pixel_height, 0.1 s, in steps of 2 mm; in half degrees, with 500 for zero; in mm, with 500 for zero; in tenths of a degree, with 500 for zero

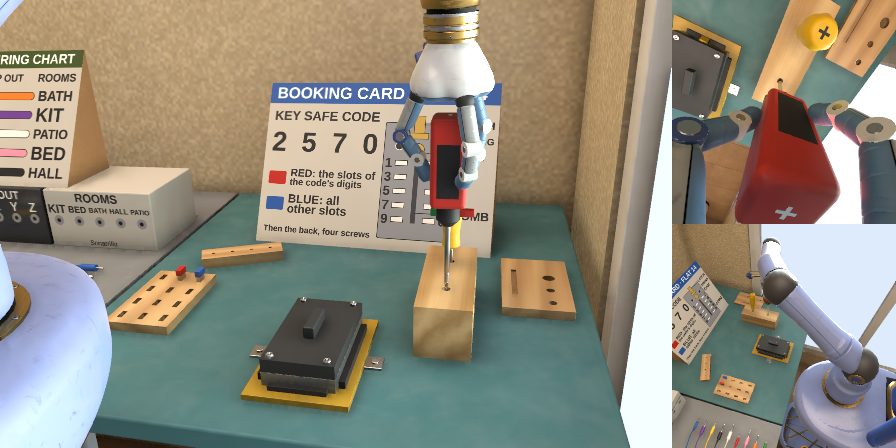R 127 212 705, 3 100 2, 95 -2 -31, 42, tips 0 -29 145, 28 16 147, -21 16 145. Base. Camera 1197, -1 36 93, 100 4 0

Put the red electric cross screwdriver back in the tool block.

R450177489500500500485t500528487i461478474m534481477
